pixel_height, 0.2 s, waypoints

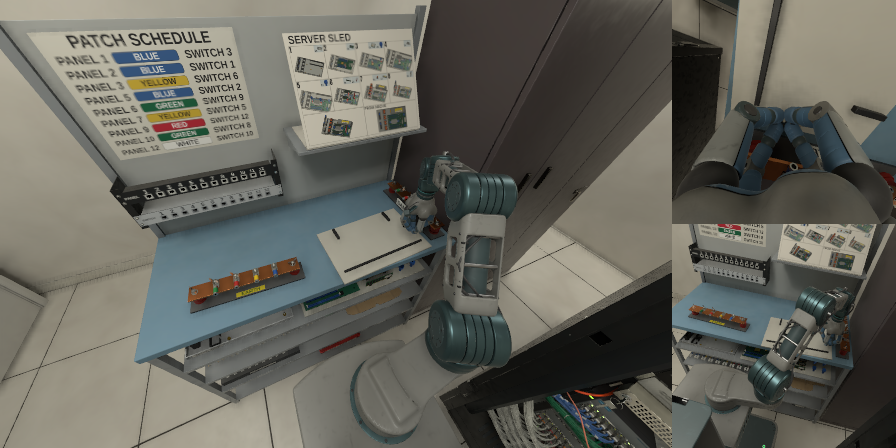R 305 629 617, 0 100 0, 4 0 100, 8, tips 0 -12 157, 13 0 157, 0 14 157, -15 0 157. Base. Camera 675, 0 70 71, 100 0 0

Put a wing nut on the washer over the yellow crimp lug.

R411220092500481500492t500503499i496500498m500496498r504500498 B500500500
